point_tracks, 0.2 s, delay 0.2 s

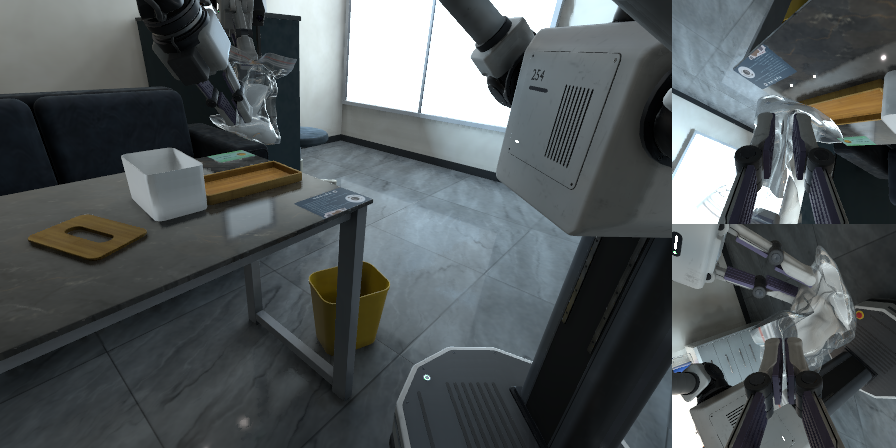R -139 -262 556, 28 90 -34, -28 41 87, 2. L -147 -166 522, 23 45 86, -97 15 19, 14. Camera 1096, 4 -89 -45
0: (232.4, 3.7, 0.596)
1: (247.0, 50.5, 0.546)
2: (246.1, 61.9, 0.565)
10: (187.4, 36.7, 0.419)
11: (224.9, 112.8, 0.525)
12: (246.1, 108.1, 0.519)

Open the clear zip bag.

0: (232.4, 3.7, 0.597)
1: (247.0, 50.9, 0.547)
2: (246.2, 61.4, 0.565)
10: (183.9, 31.4, 0.415)
11: (217.9, 110.4, 0.522)
12: (248.3, 103.6, 0.513)
